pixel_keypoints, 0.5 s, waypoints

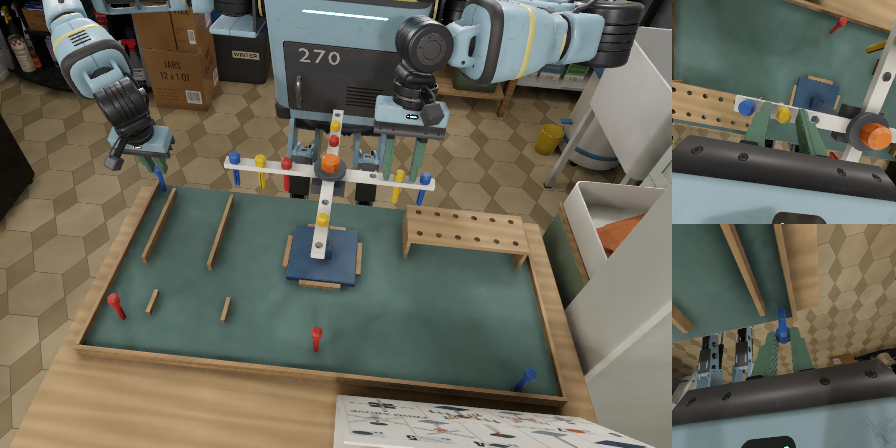R -395 -126 1013, -4 45 89, -99 -10 1, 17. L 109 -88 780, -9 83 55, -99 -11 1, 33. Base. Camera 1630, 7 -66 -75

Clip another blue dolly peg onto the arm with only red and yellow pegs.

R309308426335369434321367434 L594289454561397455599403456 B500500500
